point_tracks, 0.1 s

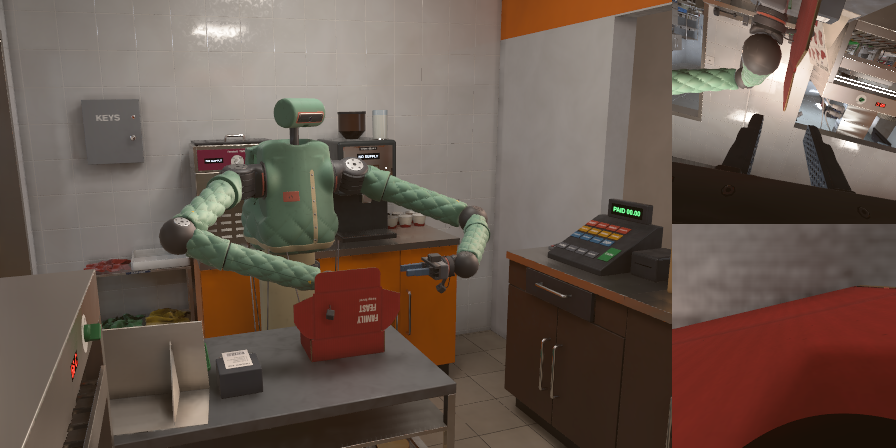R -15 402 1831, 4 99 13, -96 7 -26, 58. L 230 150 1801, -96 7 -26, 27 21 -94, 42. Base. Camera 775, -2 -98 -19
0: (328.8, 309.8, 1.816)
1: (341.6, 343.7, 1.841)
2: (318.8, 346.8, 1.821)
10: (440.1, 266.1, 1.832)
11: (409.8, 272.3, 1.772)
12: (402.4, 266.8, 1.830)
base: (0.000, 0.000, 0.000)

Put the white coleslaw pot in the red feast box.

0: (328.9, 309.8, 1.817)
1: (344.0, 343.4, 1.844)
2: (316.8, 347.1, 1.820)
10: (440.0, 266.0, 1.832)
11: (409.8, 272.2, 1.773)
12: (402.4, 266.7, 1.830)
